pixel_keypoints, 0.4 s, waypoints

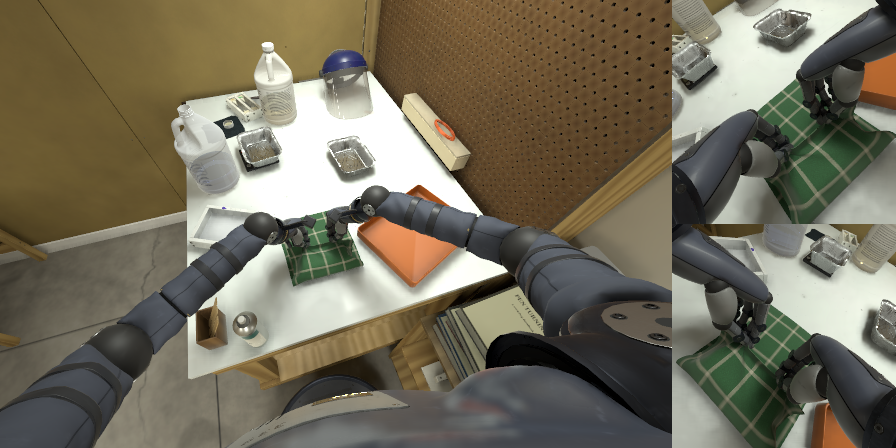R -6 45 802, -14 79 60, -57 -56 60, 0, tips 15 47 121, 19 55 125, 4 52 124, -12 48 121, -28 49 109. L -89 66 787, 29 68 67, -1 71 -71, 0, tips 16 -52 119, 21 -58 127, 4 -50 123, -13 -47 122, -28 -50 109. Base. Head -15 55. Camera 1602, 0 -57 -82

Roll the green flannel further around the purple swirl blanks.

R501470521498523514495518515t504524487i501480491m501492496r500501500l500500500 L452488523468535515469528516t504482489i498523490m501506498r500500500l500500500 B500500500
